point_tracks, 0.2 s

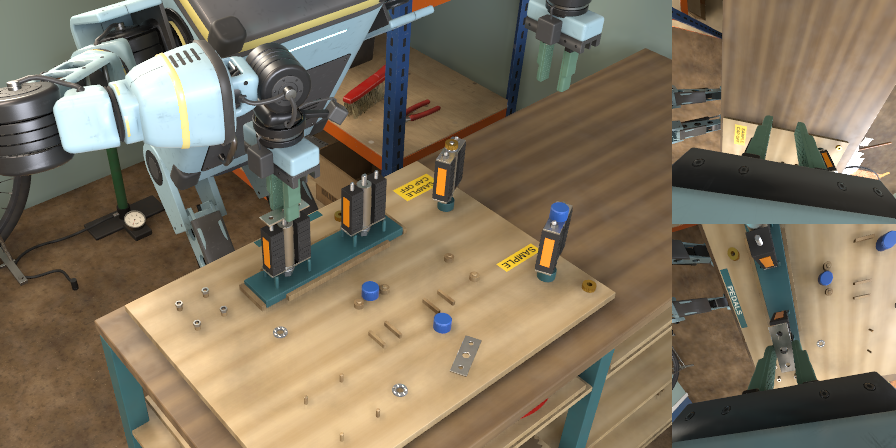R -73 -25 1227, 1 77 64, 64 49 -59, 23. L 350 -235 1388, 0 77 64, 62 50 -60, 32. Base. Camera 1762, 0 -77 -64
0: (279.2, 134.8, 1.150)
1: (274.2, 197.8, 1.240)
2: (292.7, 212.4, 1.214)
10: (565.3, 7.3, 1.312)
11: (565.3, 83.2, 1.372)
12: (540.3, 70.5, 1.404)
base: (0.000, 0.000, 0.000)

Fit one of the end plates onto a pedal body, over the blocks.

0: (279.4, 139.1, 1.155)
1: (279.3, 205.5, 1.238)
2: (287.8, 212.3, 1.226)
10: (565.2, 7.3, 1.312)
11: (565.2, 83.2, 1.372)
12: (540.2, 70.5, 1.404)
